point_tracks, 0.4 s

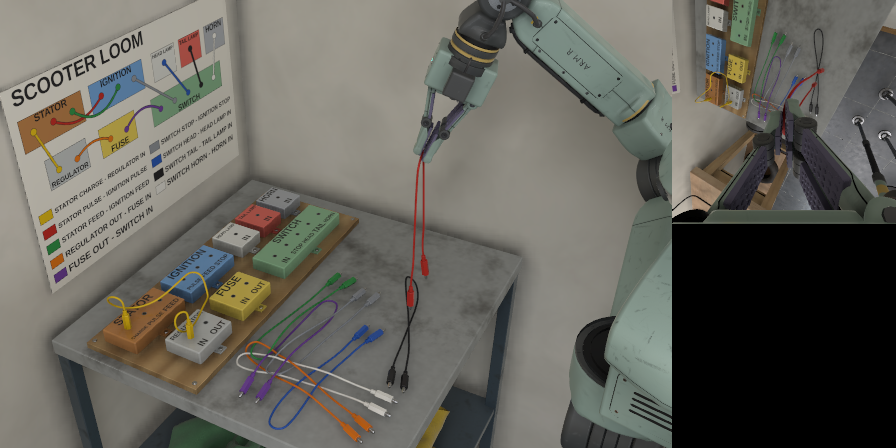R 129 -113 1132, -33 75 58, 92 38 3, 2. Base. Camera 892, -1 -83 -56
0: (460.4, 71.3, 1.063)
1: (418.2, 140.5, 1.132)
2: (432.5, 146.5, 1.132)
base: (0.000, 0.000, 0.000)

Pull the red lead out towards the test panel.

0: (460.5, 71.3, 1.063)
1: (418.7, 140.7, 1.132)
2: (432.0, 146.2, 1.132)
